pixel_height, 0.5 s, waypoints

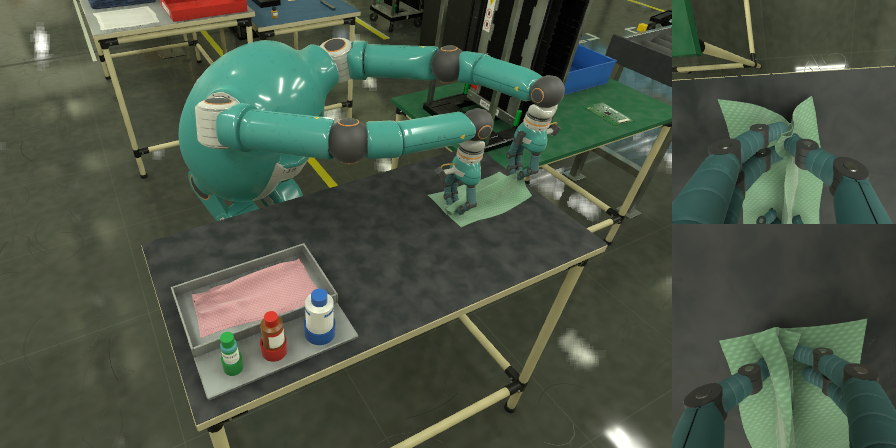R 320 781 978, -1 100 1, -36 -1 93, 22, tips 0 -18 145, 12 17 146, -12 26 146. L 486 732 1053, -1 100 5, 35 5 -93, 0, tips 0 8 145, 12 -5 147, -12 -2 146. Base. Camera 798, 1 66 76, 100 -1 0

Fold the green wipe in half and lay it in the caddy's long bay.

R458206014502500501489t500508501i500491500m500501501 L518172065t500486493i500512494m500511494 B500500500
